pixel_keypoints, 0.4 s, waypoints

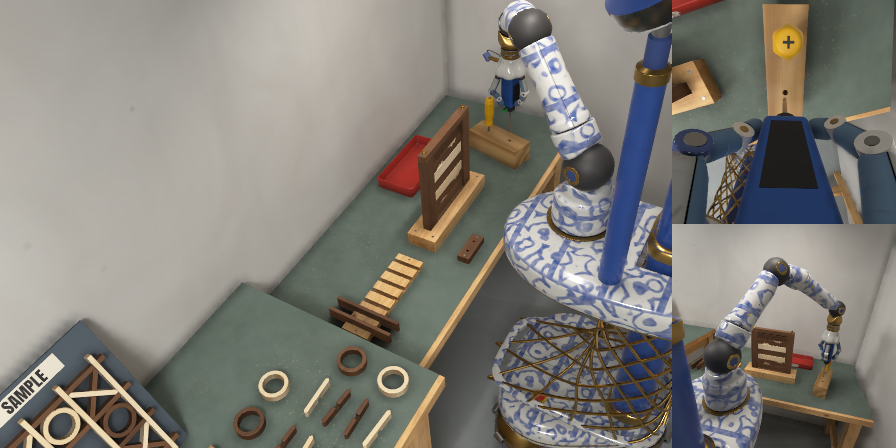R 524 -375 1959, 17 71 69, 97 -24 1, 39, tips 0 -28 146, 26 17 146, -21 12 145. Base. Camera 1395, -15 -71 -69

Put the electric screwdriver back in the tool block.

R673267505665321505679316505t500526487i468480481m530485481 B500500500
